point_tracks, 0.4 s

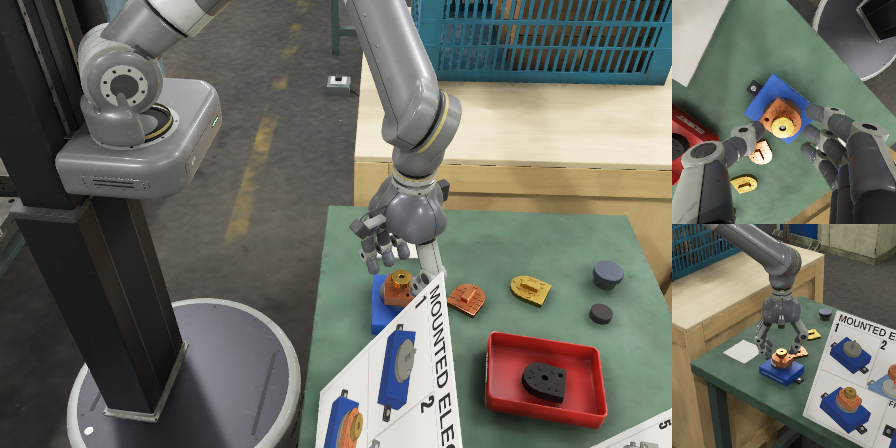R 106 72 932, 0 73 68, -53 -58 62, 52, tips 0 -38 176, 30 36 178, 0 37 178, -30 36 178. Base. Camera 1586, -2 -75 -66
0: (408.7, 212.0, 0.851)
1: (416.1, 283.6, 0.910)
2: (388.7, 255.2, 0.955)
3: (0.000, -0.038, 0.176)
4: (0.030, 0.036, 0.178)
5: (0.000, 0.037, 0.178)
6: (-0.030, 0.036, 0.178)
base: (0.000, 0.000, 0.000)

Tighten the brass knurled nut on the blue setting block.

0: (394.5, 180.3, 0.825)
1: (415.5, 257.0, 0.876)
2: (377.7, 232.8, 0.926)
3: (0.000, -0.043, 0.176)
4: (0.030, 0.040, 0.178)
5: (0.000, 0.041, 0.178)
6: (-0.030, 0.041, 0.178)
base: (0.000, 0.000, -0.001)
